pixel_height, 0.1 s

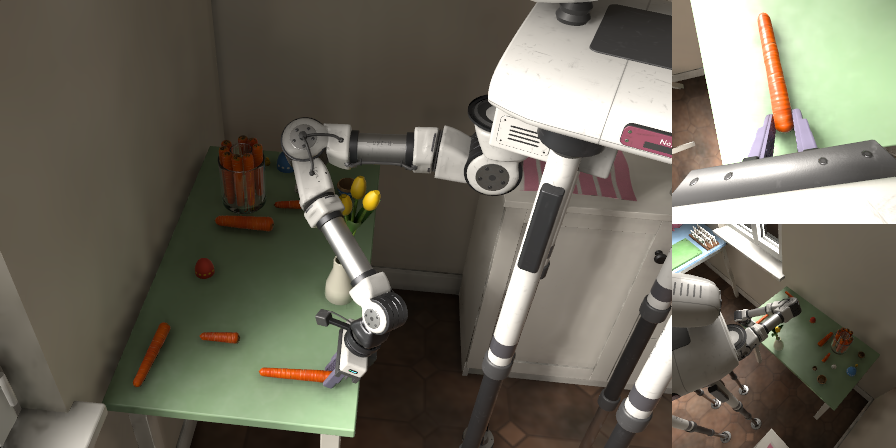R 20 1142 823, -42 91 4, 8 -1 100, 25. Base. Camera 1161, 2 67 75, 100 -3 0

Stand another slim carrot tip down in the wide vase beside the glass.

R330374021500500500499
